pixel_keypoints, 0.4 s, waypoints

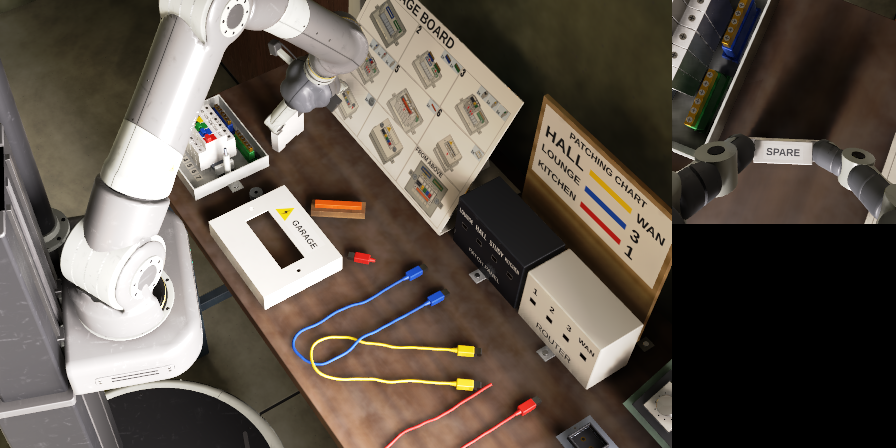R -90 -210 2001, -34 34 88, 62 -62 48, 43, tips 0 -34 176, 30 125 157, 0 31 178, -30 124 157. Camera 1521, 0 -62 -79

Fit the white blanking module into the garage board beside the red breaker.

R472292501445345503461325499t500511497i500491508m500483495r500491507
